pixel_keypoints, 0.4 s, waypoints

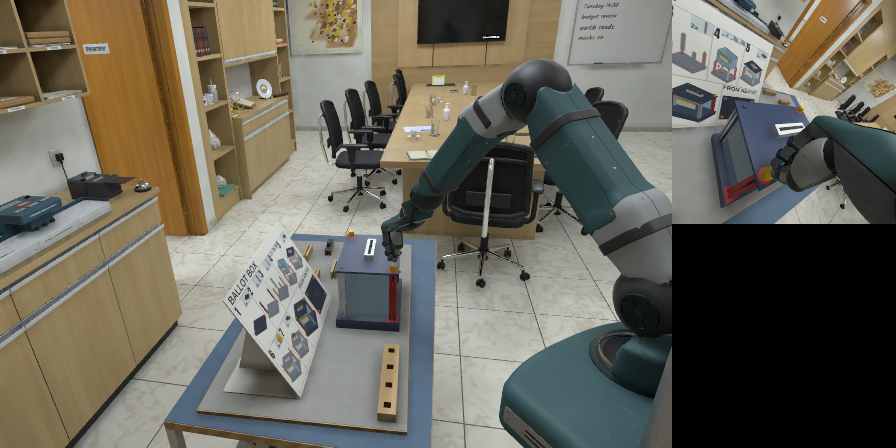R 150 86 1170, 4 91 41, -44 -35 83, 0, tips 15 41 123, 22 51 125, 4 49 124. Base. Camera 807, -4 -91 -41

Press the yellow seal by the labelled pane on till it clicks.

R557489506558555504553550504t500502499i500498499m500500500 B500500500
